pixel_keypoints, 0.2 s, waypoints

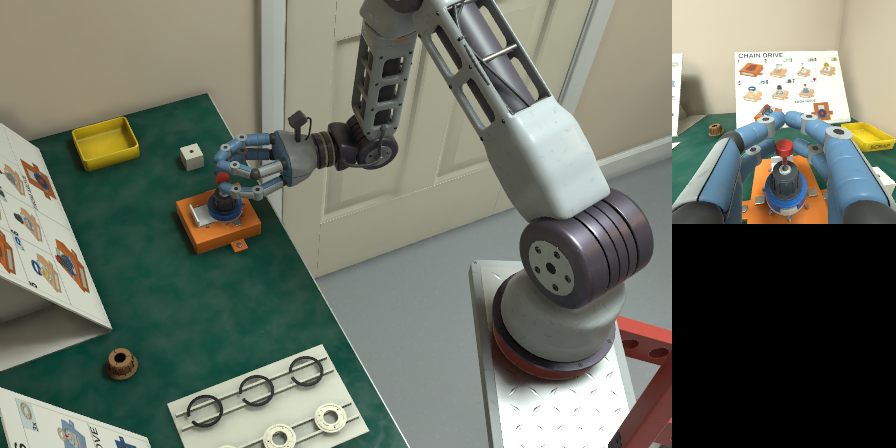R -178 -85 1406, -94 22 -25, -33 -74 59, 0, tips 19 -5 146, 18 8 146, -18 17 146, -18 -17 146. Camera 1165, 6 -63 -77

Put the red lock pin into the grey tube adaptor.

R459403505t500502499i500497499m500495499r500505498
